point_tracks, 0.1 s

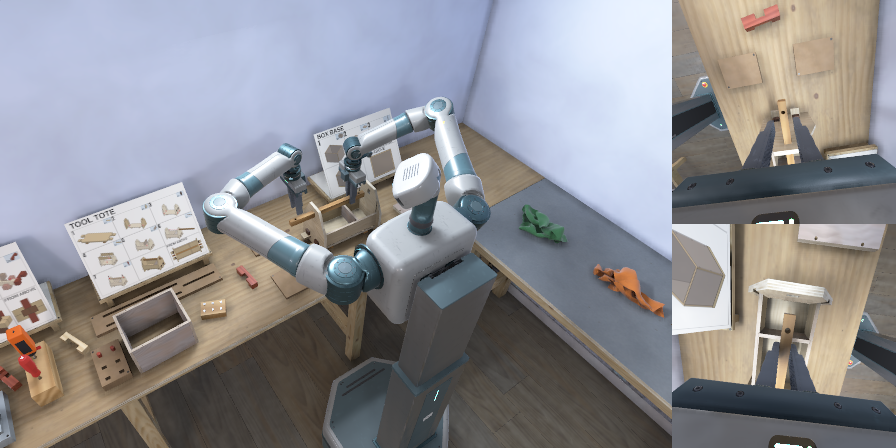R 61 -105 1934, -2 70 71, 53 61 -59, 17. L -152 -62 1786, 4 67 74, -53 -62 58, 34. Base. Camera 2342, 3 -70 -71
0: (350.9, 175.7, 1.849)
1: (347.2, 195.3, 1.945)
2: (352.0, 200.5, 1.923)
10: (292.5, 184.1, 1.698)
11: (292.4, 202.8, 1.802)
12: (299.1, 211.1, 1.771)
base: (0.000, 0.000, 0.000)

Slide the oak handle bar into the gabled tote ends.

0: (354.8, 174.2, 1.856)
1: (351.9, 195.0, 1.947)
2: (354.6, 197.8, 1.935)
10: (275.0, 186.5, 1.656)
11: (278.7, 204.2, 1.764)
12: (285.3, 212.7, 1.733)
